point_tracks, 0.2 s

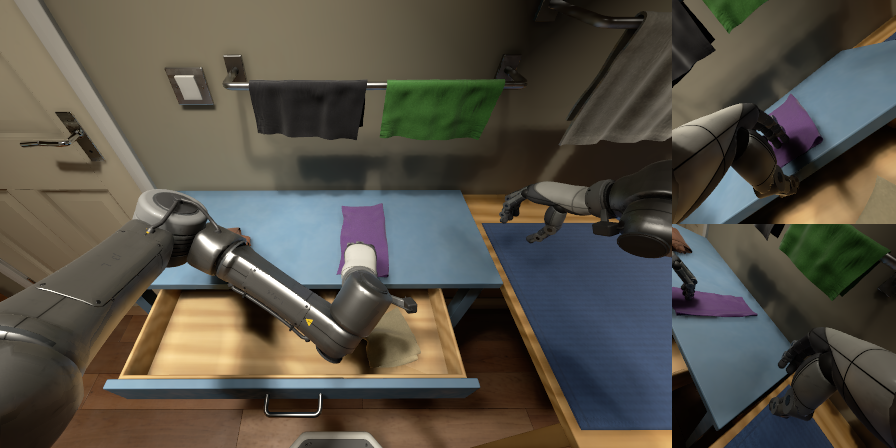R 403 7 620, -5 60 79, -47 -72 52, 47, tips 13 19 134, 25 82 136, 7 83 135, -11 83 131. L 64 118 675, 1 45 89, -4 89 -45, 53, tips 13 -16 134, 25 -85 135, 7 -85 136, -11 -86 132. Base. Head 0 47. Camera 1413, 0 -68 -73
0: (555.1, 187.6, 0.524)
1: (531.0, 237.4, 0.602)
2: (506.6, 215.3, 0.637)
3: (0.013, 0.019, 0.134)
4: (0.025, 0.082, 0.136)
5: (0.007, 0.083, 0.135)
6: (-0.011, 0.083, 0.131)
10: (366.0, 254.7, 0.568)
11: (361.6, 287.3, 0.658)
12: (361.6, 257.8, 0.691)
13: (0.013, -0.016, 0.134)
14: (0.025, -0.085, 0.135)
15: (0.007, -0.085, 0.136)
16: (-0.011, -0.086, 0.132)
base: (0.000, 0.000, 0.000)
head: (-0.001, 0.820)

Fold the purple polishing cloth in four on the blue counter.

0: (555.0, 187.7, 0.524)
1: (530.9, 237.5, 0.602)
2: (506.5, 215.5, 0.637)
3: (0.014, 0.019, 0.134)
5: (0.006, 0.082, 0.135)
6: (-0.011, 0.082, 0.131)
10: (365.6, 257.2, 0.574)
11: (361.3, 289.2, 0.665)
12: (361.3, 259.9, 0.697)
15: (0.007, -0.084, 0.135)
16: (-0.011, -0.085, 0.132)
head: (-0.003, 0.821)
